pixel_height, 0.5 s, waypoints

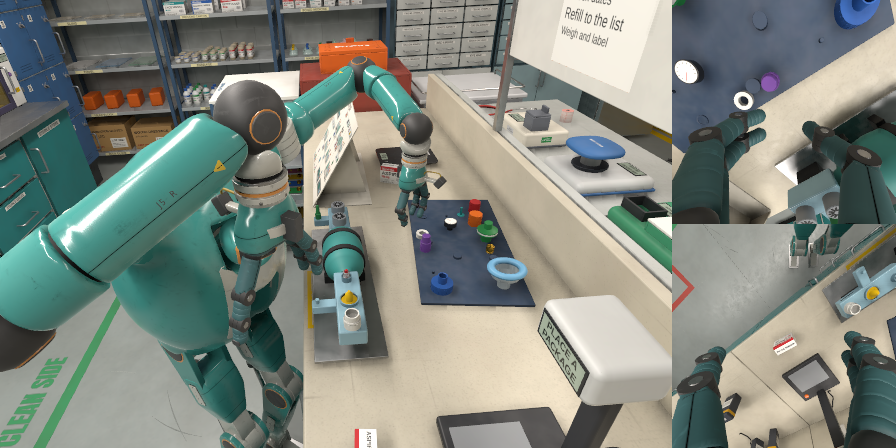R -91 369 408, 0 100 0, 51 0 86, 126, tips 0 -75 146, 12 74 147, -12 74 147. L 166 579 924, -1 100 1, -63 0 -77, 40, tips 0 29 145, 12 -28 147, -12 -28 146. Base. Camera 694, -2 54 84, 100 5 0

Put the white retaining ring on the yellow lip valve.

R278294325 L423213082500499500500t500500500i500500500m500500500
